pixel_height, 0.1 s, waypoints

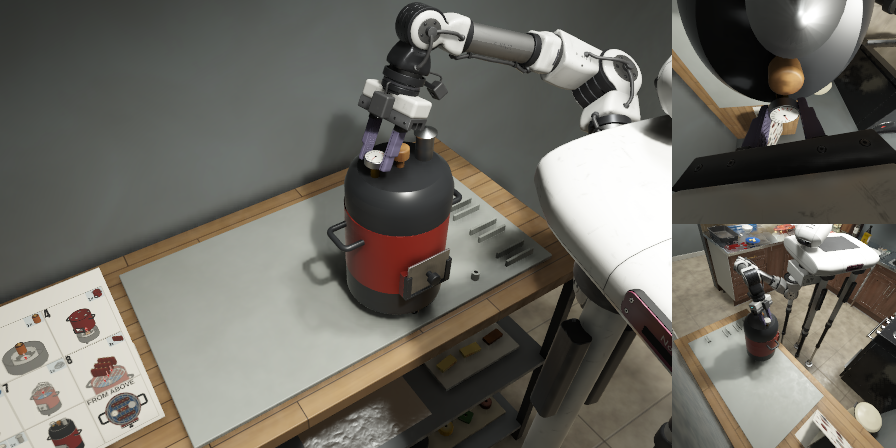R 49 582 798, -31 90 -29, 69 0 -72, 38. Base. Camera 956, -2 68 74, 100 3 0

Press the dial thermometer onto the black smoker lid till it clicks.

R375164360501500499490 B500500500
